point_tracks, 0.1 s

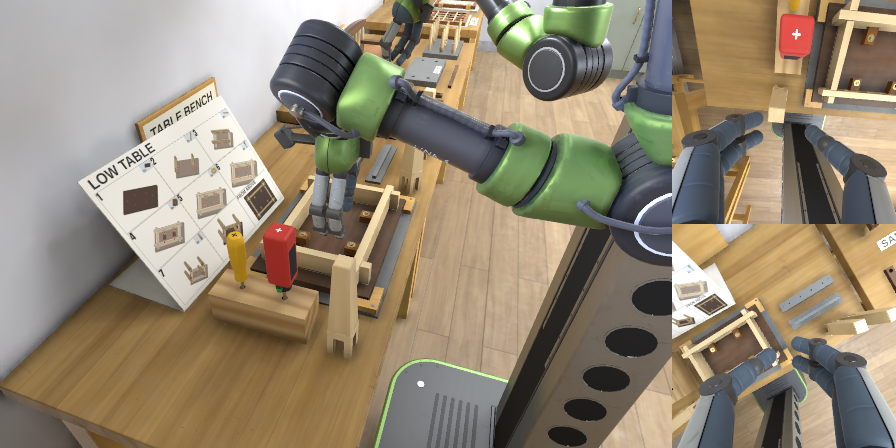R 126 -373 958, -24 63 74, 70 -41 58, 16, tips 0 -17 146, 12 17 147, -12 16 147. L 4 -13 616, 0 79 61, 33 -58 75, 46, tips 0 32 146, 12 -31 147, -12 -30 147. Base. Camera 1413, 0 -79 -61
0: (411.6, 1.8, 0.870)
1: (386.4, 57.6, 0.948)
2: (396.5, 54.6, 0.969)
3: (0.000, -0.017, 0.146)
4: (0.012, 0.017, 0.147)
5: (-0.012, 0.016, 0.147)
10: (338.1, 137.1, 0.542)
11: (345.0, 201.2, 0.640)
12: (330.2, 227.0, 0.591)
13: (0.000, 0.032, 0.146)
14: (0.012, -0.031, 0.147)
15: (-0.012, -0.030, 0.147)
base: (0.000, 0.000, 0.000)

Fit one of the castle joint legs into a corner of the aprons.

0: (412.7, 1.5, 0.869)
1: (387.3, 57.3, 0.947)
2: (397.3, 54.4, 0.968)
4: (0.012, 0.016, 0.147)
10: (342.1, 146.2, 0.545)
11: (347.9, 209.4, 0.642)
12: (333.1, 235.0, 0.593)
14: (0.012, -0.030, 0.146)
